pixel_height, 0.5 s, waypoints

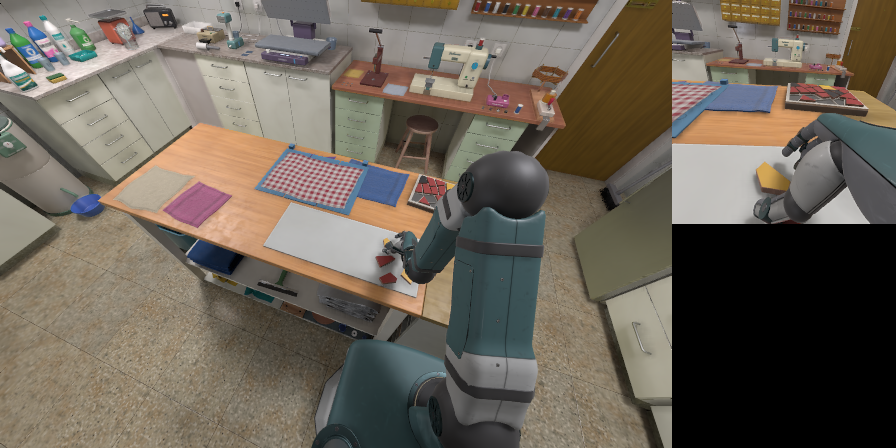R 202 734 464, -43 80 42, 66 -4 75, 42, tips 15 7 124, 15 85 125, 6 44 74. Base. Head 19 53. Camera 772, 0 80 60, 100 0 0

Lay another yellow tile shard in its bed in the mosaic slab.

R390241041472424429499t500501500i500500500m500500500 B500500500
